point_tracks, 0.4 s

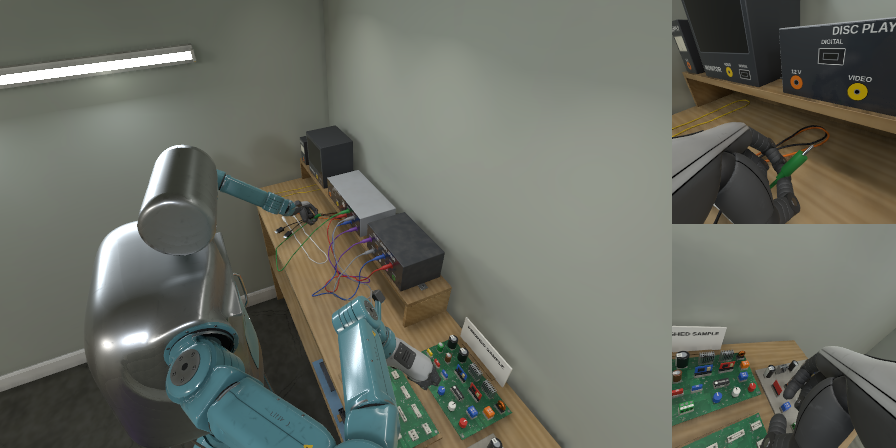R 162 321 743, 15 65 75, 85 30 -43, 11, tips 17 28 106, 18 66 108, 7 43 74. L -80 -6 1429, 60 70 37, -20 59 -78, 0, tips 18 -41 104, 21 -52 107, 7 -45 62. Base. Camera 1743, -4 -78 -62
0: (412.2, 353.5, 0.653)
1: (404.5, 371.0, 0.750)
2: (418.3, 378.2, 0.736)
3: (0.017, 0.028, 0.106)
4: (0.018, 0.066, 0.108)
5: (0.007, 0.043, 0.074)
10: (296.4, 200.0, 1.384)
11: (314.8, 222.9, 1.421)
12: (316.0, 220.0, 1.437)
13: (0.018, -0.041, 0.104)
14: (0.021, -0.052, 0.107)
15: (0.007, -0.045, 0.062)
base: (0.000, 0.000, 0.000)

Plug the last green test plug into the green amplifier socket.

0: (412.2, 353.5, 0.654)
1: (404.4, 370.9, 0.750)
2: (418.5, 378.2, 0.736)
5: (0.007, 0.043, 0.073)
10: (296.5, 201.8, 1.388)
11: (314.8, 224.5, 1.426)
12: (316.0, 221.6, 1.442)
13: (0.019, -0.047, 0.102)
14: (0.021, -0.045, 0.102)
15: (0.007, -0.045, 0.061)
